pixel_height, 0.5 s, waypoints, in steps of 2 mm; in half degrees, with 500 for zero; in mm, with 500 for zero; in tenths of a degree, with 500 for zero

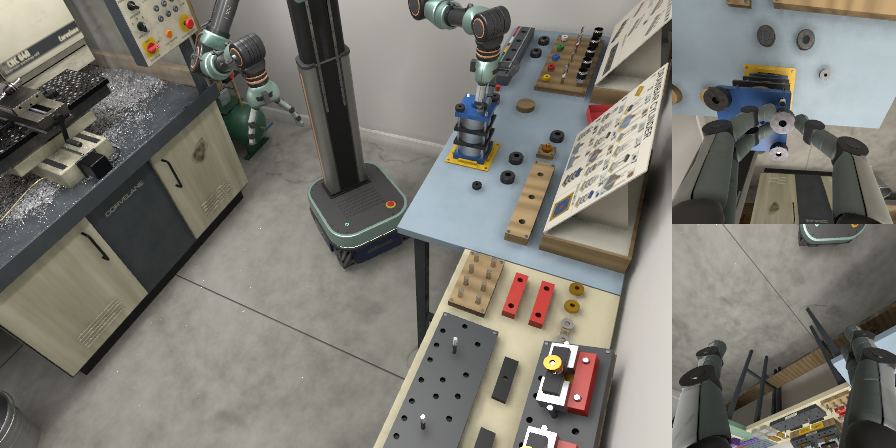R -292 769 1076, 7 99 -10, 91 -2 42, 126, tips 0 -75 146, 12 74 147, -12 74 147. L 300 803 1121, 0 100 0, -46 0 -89, 19, tips 0 19 145, 12 -17 146, -12 -18 147. Base. Camera 1866, -11 74 66, 99 15 0

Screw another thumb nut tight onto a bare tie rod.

R275129548500500500500 L486108524500500500485t500490496i500507498m500510497 B500500500
